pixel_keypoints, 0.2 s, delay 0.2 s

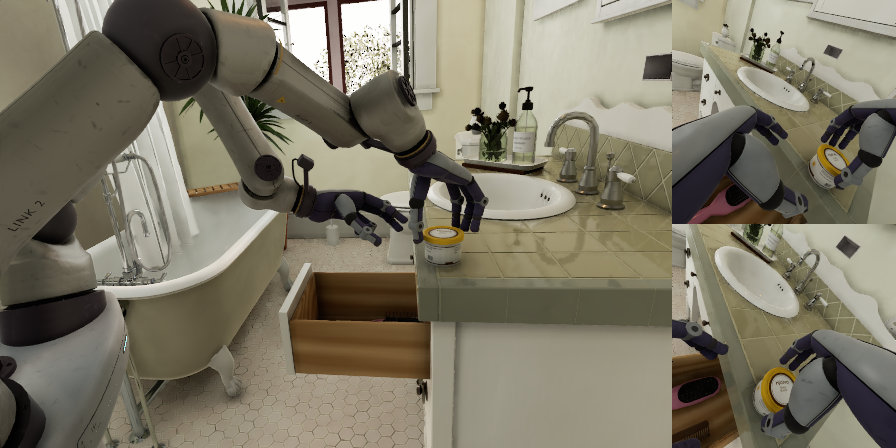R 181 7 691, 8 94 33, 87 -23 44, 80, tips 16 3 137, 27 99 138, 6 100 138, -16 100 134. L 96 11 748, 76 58 -30, -53 29 -79, 87, tips 16 0 137, 27 -103 138, 6 -103 138, -11 -31 88. Camera 527, -7 -94 -33

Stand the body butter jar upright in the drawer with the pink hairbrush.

R603408502t500500500i500500499m500501500r500500500 L500455501536522498561494504t500500500i500500500m500500500r500500499
